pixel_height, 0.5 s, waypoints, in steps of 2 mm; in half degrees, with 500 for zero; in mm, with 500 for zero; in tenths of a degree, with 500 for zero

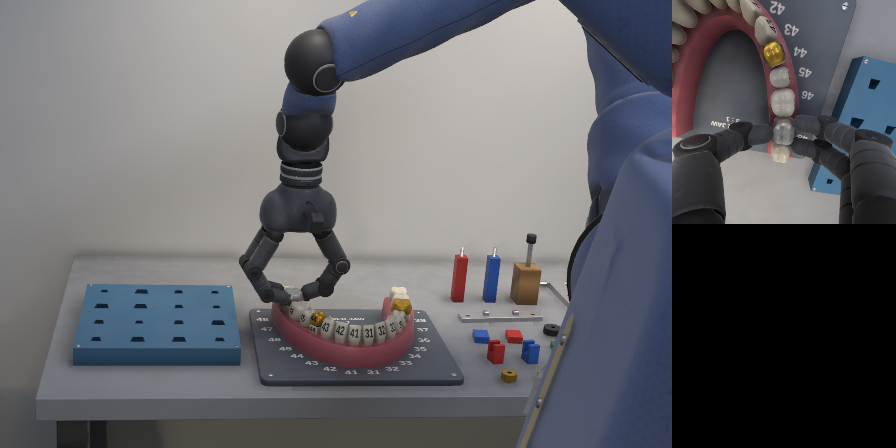R -26 563 1433, -1 100 1, -96 -1 -29, 21, tips 0 -23 159, 15 20 160, -15 20 160. Base. Camera 1420, 2 30 95, 100 -7 0

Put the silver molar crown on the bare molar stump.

R292294431500500500508t500495500i500505500m500505500 B500500500
